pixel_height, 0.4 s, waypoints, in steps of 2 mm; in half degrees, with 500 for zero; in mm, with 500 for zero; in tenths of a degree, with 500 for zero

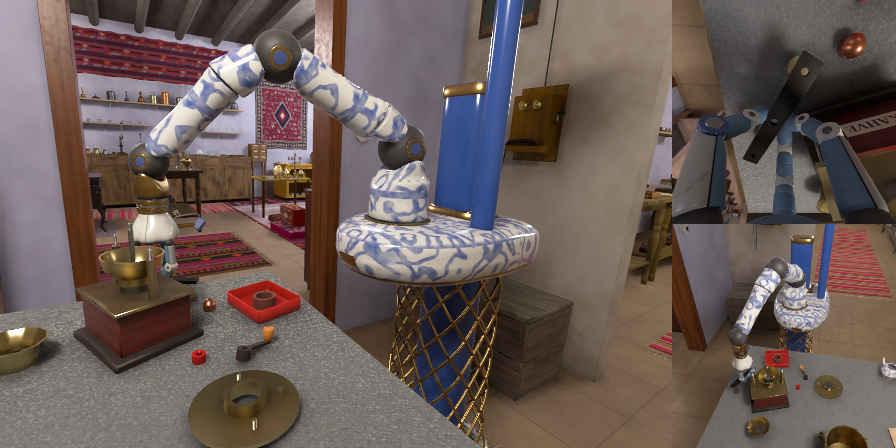R -367 296 714, 1 100 -1, 8 -1 -100, 13, tips 0 -29 147, 6 4 145, -5 4 146. Base. Camera 1140, 1 22 98, 100 -4 0

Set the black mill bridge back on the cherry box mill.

R146224487501539499487t500514495i486491490m514491490 B500500500
